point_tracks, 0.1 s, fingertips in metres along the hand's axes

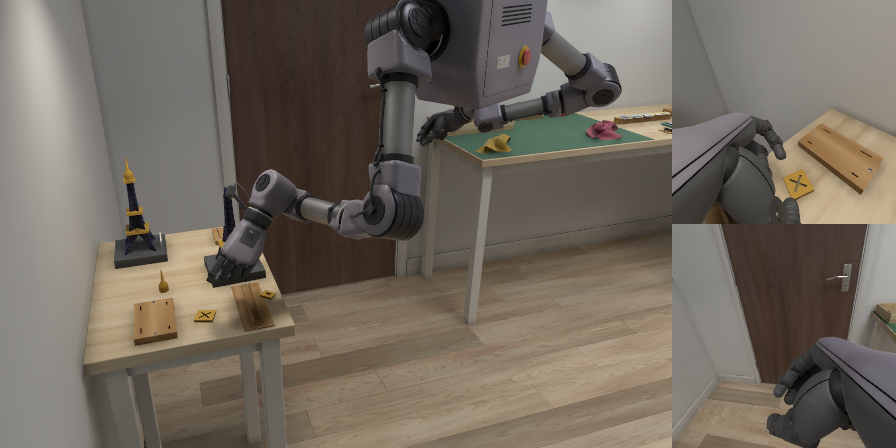R 277 -264 1802, -62 76 20, -20 -40 89, 19, tips 15 30 124, 22 63 126, 5 64 126, -11 40 66, -27 38 59. L -256 112 1234, -49 74 46, 11 -47 88, 27, tips 15 -17 109, 24 -75 110, 5 -44 74, -11 -40 66, -27 -38 60. Base. Camera 700, -1 -91 -41
0: (447.3, 109.7, 1.778)
1: (424.3, 141.5, 1.784)
2: (420.1, 138.2, 1.819)
3 thumb: (0.015, 0.030, 0.124)
4 index: (0.022, 0.063, 0.126)
5 middle: (0.005, 0.064, 0.126)
6 ring: (-0.011, 0.040, 0.066)
7 little: (-0.027, 0.038, 0.059)
10: (240.0, 234.2, 1.179)
11: (220.4, 268.8, 1.255)
12: (213.9, 280.8, 1.213)
13 thumb: (0.015, -0.017, 0.109)
14 index: (0.024, -0.075, 0.110)
15 middle: (0.005, -0.044, 0.074)
16 ring: (-0.011, -0.040, 0.066)
17 little: (-0.027, -0.038, 0.060)
base: (0.000, 0.000, 0.000)

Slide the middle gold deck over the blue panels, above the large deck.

0: (447.2, 109.7, 1.778)
1: (424.3, 141.5, 1.785)
2: (420.1, 138.1, 1.819)
5 middle: (0.005, 0.064, 0.125)
6 ring: (-0.011, 0.040, 0.065)
10: (239.2, 249.4, 1.183)
11: (216.5, 284.2, 1.252)
12: (212.6, 296.9, 1.210)
13 thumb: (0.015, -0.017, 0.108)
14 index: (0.023, -0.076, 0.110)
